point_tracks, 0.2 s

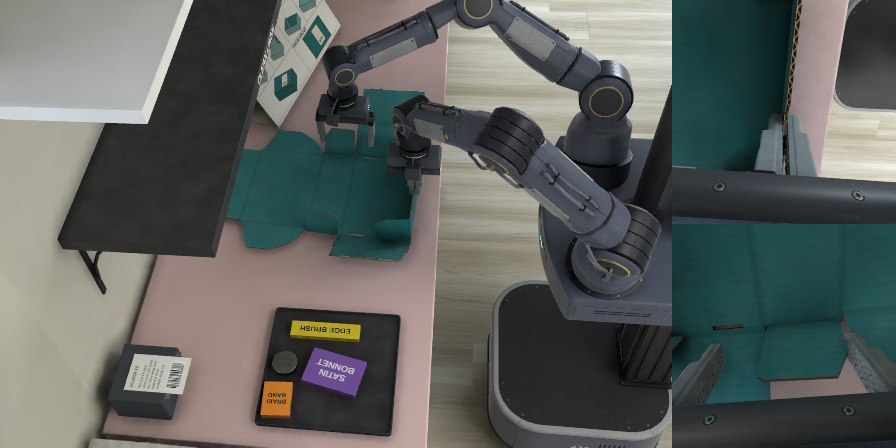R 26 -203 1891, 8 62 78, -98 -9 17, 104. L 175 -79 1767, 9 61 79, 98 7 -17, 3. Base. Camera 1412, -7 -62 -78
0: (342.5, 100.4, 1.797)
1: (371.9, 139.6, 1.881)
2: (320.4, 135.8, 1.902)
10: (413.5, 150.2, 1.672)
11: (419.2, 187.6, 1.765)
12: (409.0, 187.0, 1.769)
base: (0.000, 0.000, 0.000)

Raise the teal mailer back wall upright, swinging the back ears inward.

0: (345.2, 99.3, 1.792)
1: (374.7, 138.6, 1.875)
2: (323.2, 135.0, 1.896)
10: (413.6, 153.2, 1.679)
11: (419.0, 190.3, 1.771)
12: (410.0, 189.8, 1.775)
